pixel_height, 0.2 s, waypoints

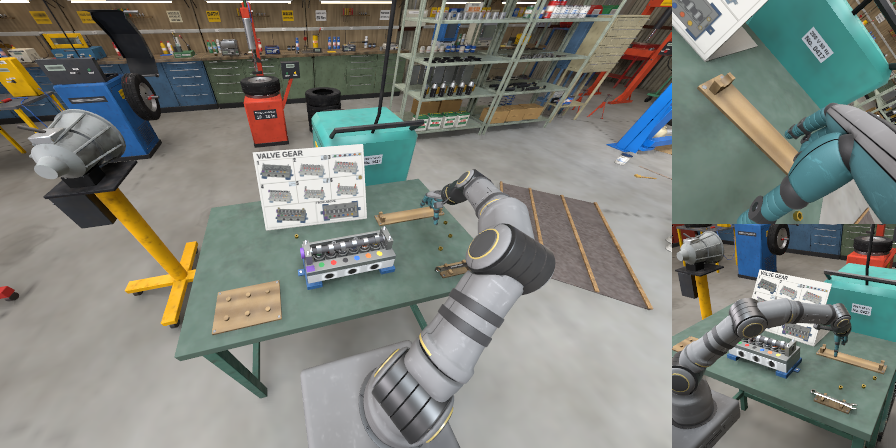R 330 529 602, 0 100 0, -23 0 97, 59, tips 13 -11 103, 13 86 105, 5 36 63. Base. Camera 652, 0 70 72, 100 0 0

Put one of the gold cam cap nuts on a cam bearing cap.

R427211123499502500501t499501501i500503499m500500500 B523389498
